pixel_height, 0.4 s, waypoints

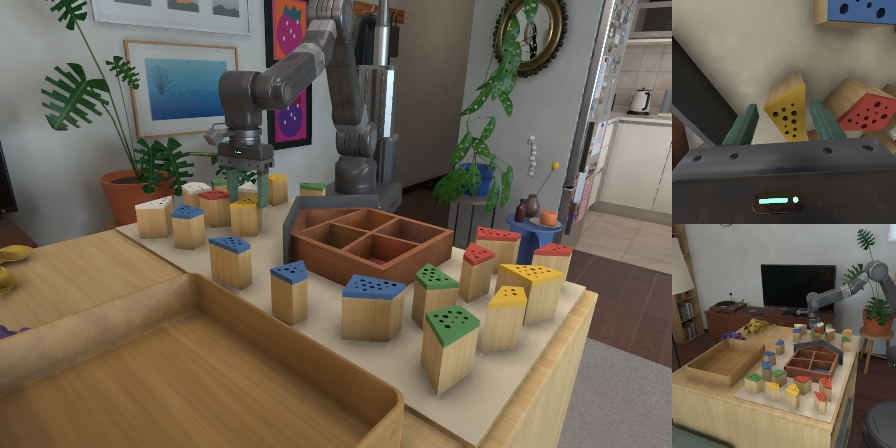R -184 264 860, 0 100 0, -90 0 43, 64. Base. Camera 354, 1 35 94, 100 -2 0

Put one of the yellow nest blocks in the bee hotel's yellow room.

R247202082
